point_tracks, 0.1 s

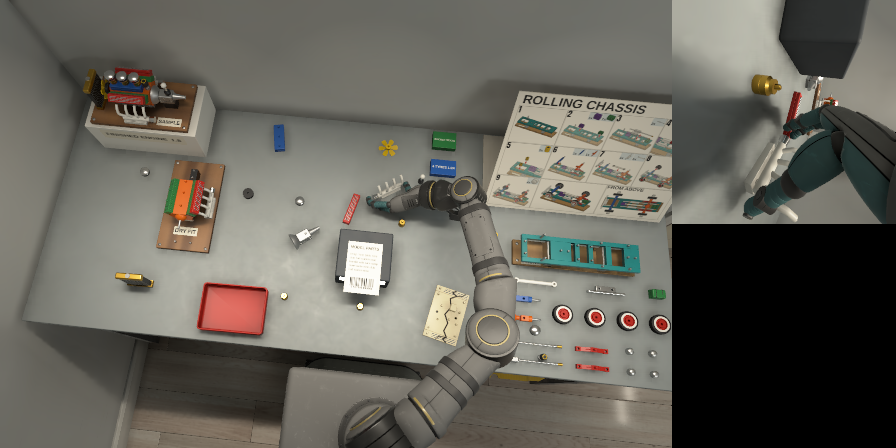R 126 -73 1218, -33 -37 87, -88 44 -15, 81, tips 13 -10 103, 18 88 105, 3 88 106. Base. Camera 1153, 0 -31 -95
0: (410.6, 210.1, 1.113)
1: (405.6, 183.6, 1.225)
2: (369.3, 201.8, 1.210)
3: (0.013, -0.010, 0.103)
4: (0.018, 0.088, 0.105)
5: (0.003, 0.088, 0.106)
base: (0.000, 0.000, 0.000)

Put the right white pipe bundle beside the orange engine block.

0: (409.5, 209.3, 1.118)
1: (404.7, 182.9, 1.230)
2: (368.5, 201.1, 1.215)
3: (0.013, -0.011, 0.104)
4: (0.018, 0.089, 0.104)
5: (0.003, 0.087, 0.106)
